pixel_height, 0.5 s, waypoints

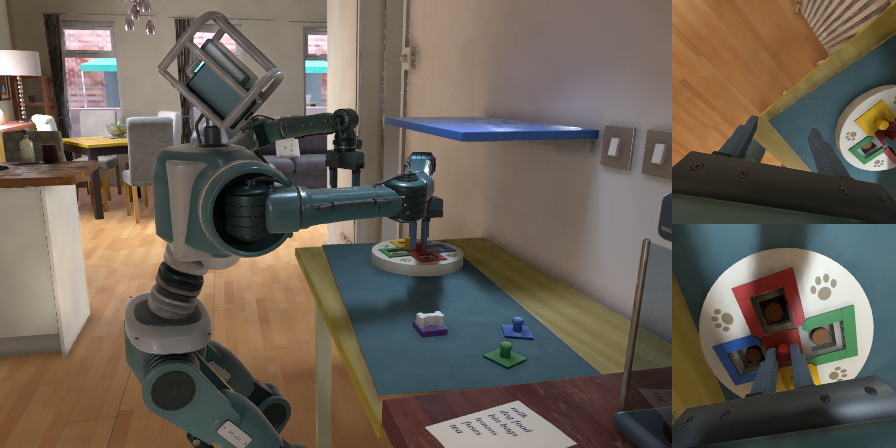R 216 398 1370, 0 100 1, -97 1 -25, 19. L 25 299 1561, 0 100 0, 74 0 -67, 70. Base. Camera 459, 0 24 97, 100 0 0

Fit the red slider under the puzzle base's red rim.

R423247061499493500491 L343192160 B500500500
